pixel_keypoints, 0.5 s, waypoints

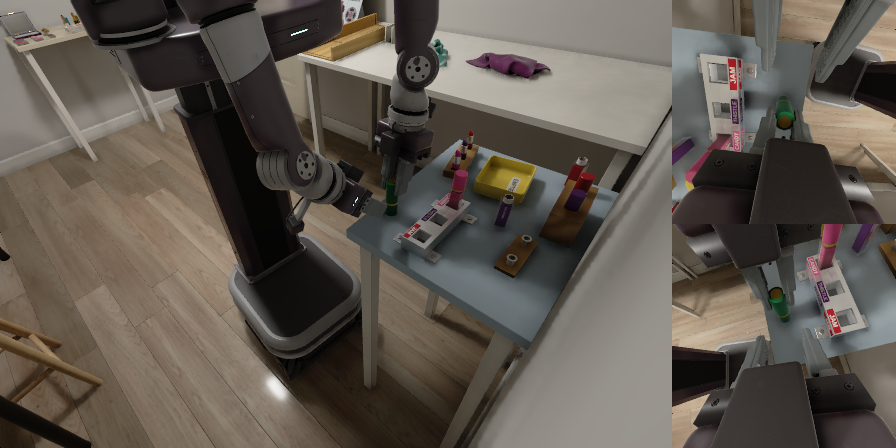R 60 -41 651, 57 17 81, 65 50 -57, 50. L 116 -77 685, -6 80 60, -66 -48 58, 24. Base. Camera 490, -7 -73 -68

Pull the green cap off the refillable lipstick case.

R518455595539466573559485589 L568355502553438492561445512 B500500500
